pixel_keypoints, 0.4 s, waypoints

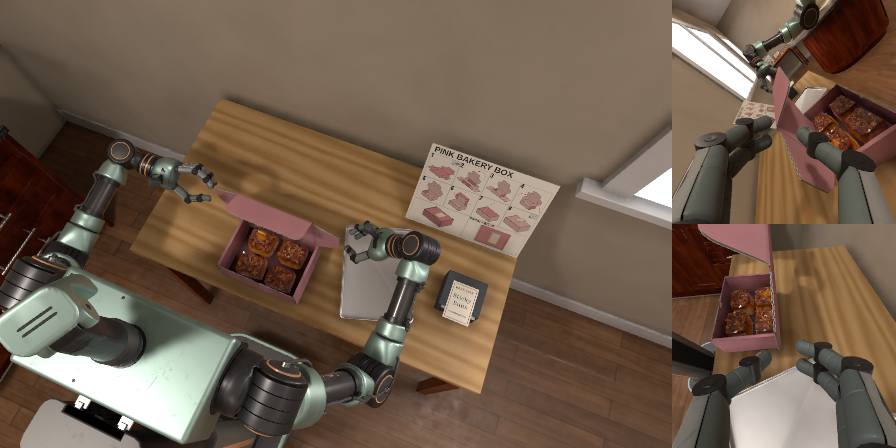R 46 47 1255, -63 -4 77, 45 -84 32, 26, tips 0 -22 145, 12 21 146, -12 21 146. L -343 -90 1250, 92 40 7, -38 78 50, 26, tips 0 23 146, 12 -21 147, -12 -20 146. Base. Camera 2208, 1 -37 -93

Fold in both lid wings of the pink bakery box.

R548530500511537499521512501t500501499i500500500 L322398492361440509367422525t500500500i500500500m500499500
